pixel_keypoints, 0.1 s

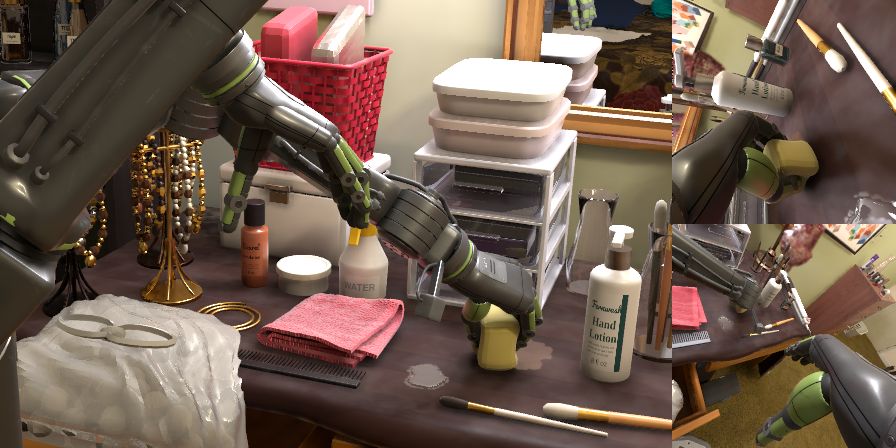R -42 -8 948, -2 95 32, 95 -8 31, 96, tips 15 -12 123, 21 106 124, 4 106 125, -13 107 122, -28 104 102. L 205 143 1273, 8 69 72, -100 2 10, 26, tips 16 -22 125, 21 -64 126, 4 -63 126, -13 -58 122, -28 -59 109. Camera 1410, 2 -95 -32

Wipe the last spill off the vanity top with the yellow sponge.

R455295500394493500512478500 L664561495648655494672655496t499496500i500503500m500501499r500502499l500501500
